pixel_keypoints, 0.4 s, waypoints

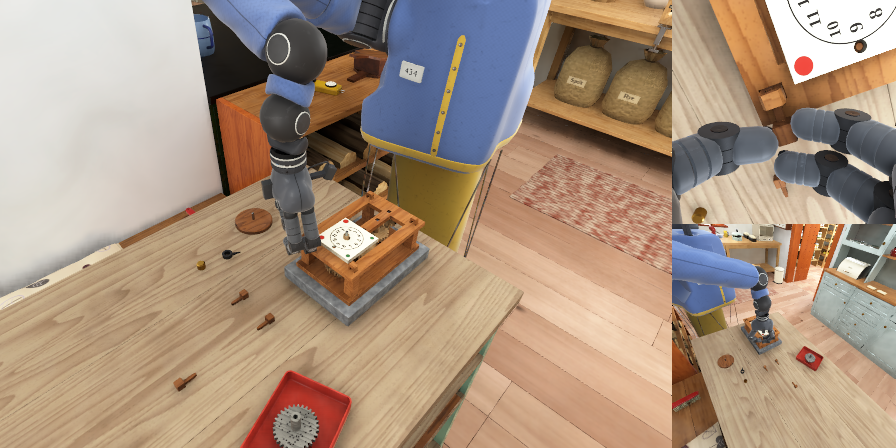R -78 35 833, 0 76 66, 38 60 -70, 2, tips 0 -16 159, 15 14 161, -15 5 158. Base. Camera 687, 4 -76 -65

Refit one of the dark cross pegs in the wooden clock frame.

R460447509462517506465524511t500505498i500490495m500500500
